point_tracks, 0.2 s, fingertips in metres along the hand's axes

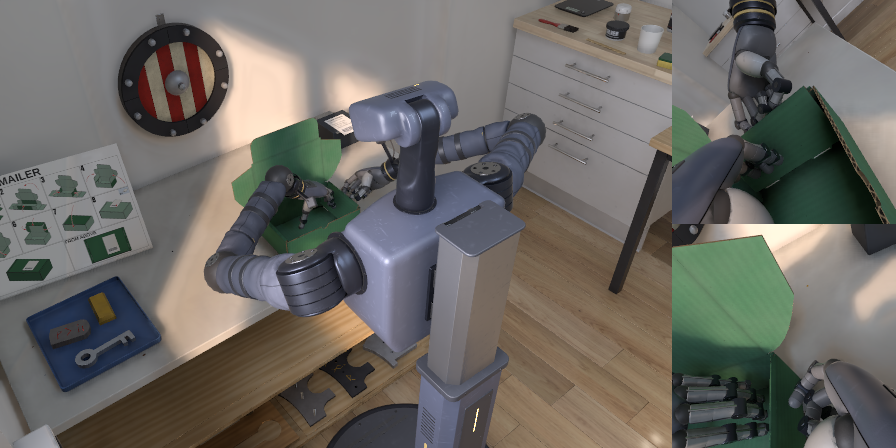R 28 -77 1780, -69 72 -7, -36 -26 90, 28, tips 15 17 106, 16 77 108, 6 44 74, -10 40 66, -21 39 60. L -53 -27 1759, 2 68 73, -73 51 -46, 96, tips 15 12 123, 20 -105 124, 4 -105 126, -12 -107 122, -28 -104 103. Base. Camera 1143, -3 -77 -64
0: (373.4, 166.4, 1.787)
1: (347.9, 198.2, 1.758)
2: (341.6, 194.5, 1.801)
3 thumb: (0.015, 0.017, 0.106)
4 index: (0.016, 0.077, 0.108)
5 middle: (0.006, 0.044, 0.074)
6 ring: (-0.010, 0.040, 0.066)
7 little: (-0.021, 0.039, 0.060)
10: (314.2, 182.7, 1.672)
11: (300.9, 224.1, 1.733)
12: (331.2, 203.4, 1.786)
13 thumb: (0.015, 0.012, 0.123)
14 index: (0.020, -0.105, 0.124)
15 middle: (0.004, -0.105, 0.126)
16 ring: (-0.012, -0.107, 0.122)
17 little: (-0.028, -0.104, 0.103)
base: (0.000, 0.000, 0.000)

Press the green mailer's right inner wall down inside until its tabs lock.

0: (372.9, 166.3, 1.787)
1: (347.4, 198.2, 1.757)
2: (341.1, 194.4, 1.801)
3 thumb: (0.016, 0.016, 0.107)
4 index: (0.015, 0.077, 0.107)
6 ring: (-0.010, 0.039, 0.066)
7 little: (-0.021, 0.038, 0.060)
10: (316.8, 187.6, 1.688)
11: (304.7, 228.0, 1.753)
12: (334.4, 206.4, 1.803)
14 index: (0.021, -0.105, 0.124)
15 middle: (0.004, -0.106, 0.126)
16 ring: (-0.012, -0.106, 0.122)
